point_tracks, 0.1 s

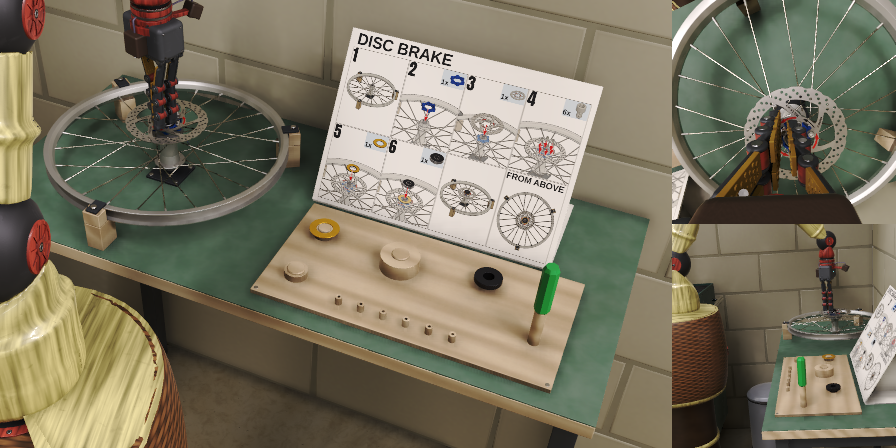R -293 -184 1533, -4 77 63, -75 -45 49, 7. Base. Camera 969, 4 -78 -63
0: (154.3, 48.9, 1.458)
1: (165.3, 116.1, 1.527)
2: (154.9, 109.9, 1.540)
base: (0.000, 0.000, 0.000)

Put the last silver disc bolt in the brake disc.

0: (155.2, 49.4, 1.458)
1: (164.9, 115.8, 1.529)
2: (157.1, 111.1, 1.538)
